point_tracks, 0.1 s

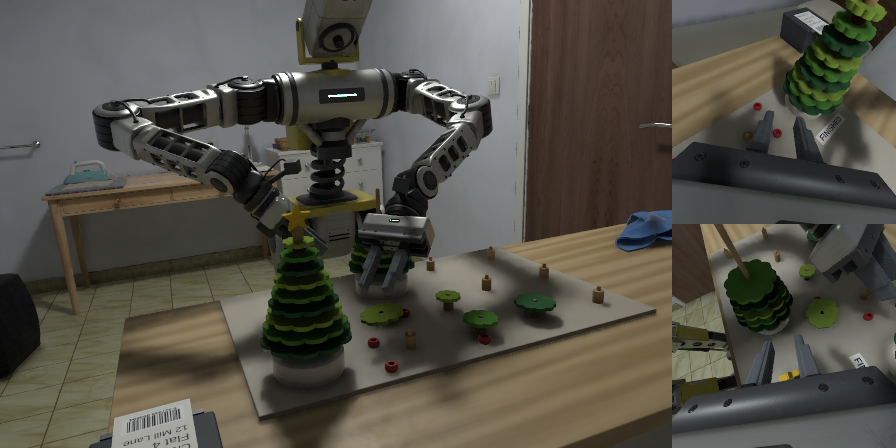R -32 39 895, 75 62 24, 11 23 -97, 29. L 63 92 740, -38 77 -52, -86 -8 51, 29. Base. Camera 377, -6 -97 -24
0: (267.5, 203.2, 0.867)
1: (316.9, 240.5, 0.918)
2: (319.0, 247.6, 0.871)
10: (399.8, 222.8, 0.802)
11: (361.8, 280.5, 0.752)
12: (390.3, 284.9, 0.727)
base: (0.000, 0.000, 0.000)

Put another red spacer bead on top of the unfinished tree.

0: (267.6, 203.2, 0.867)
1: (317.0, 240.5, 0.918)
2: (319.1, 247.6, 0.871)
10: (397.6, 244.7, 0.803)
11: (359.5, 303.8, 0.753)
12: (387.9, 308.8, 0.728)
